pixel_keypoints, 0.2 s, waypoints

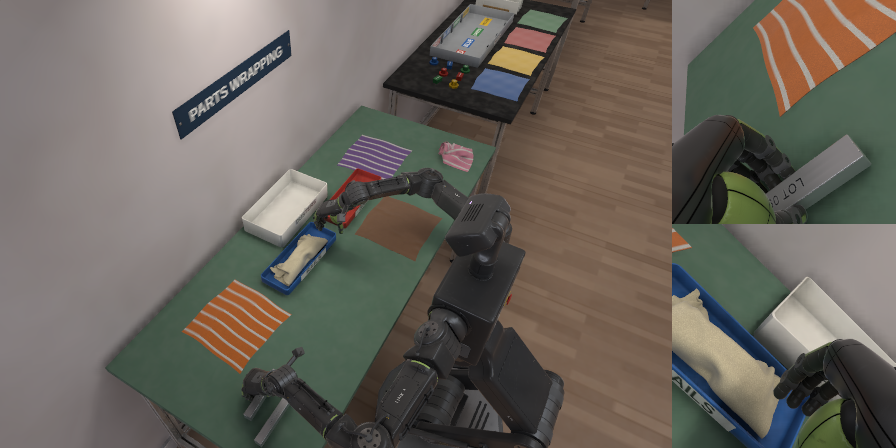R -30 17 1728, 1 69 73, -93 -27 26, 59, tips 8 -1 124, 21 72 125, 4 72 125, -13 72 122, -28 70 110. L -217 497 1437, 2 70 72, 87 34 -36, 18, tips 15 -30 124, 21 -63 126, 3 -63 125, -13 -63 122, -27 -59 109. Base. Camera 1407, -1 -69 -73

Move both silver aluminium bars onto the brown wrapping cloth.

R490470500500509501482502499t500500500i500500500m500499500r500500500l500500500 L420721493429752496423746492t502476491i499515495m500506497r501503499l500500500 B500500500
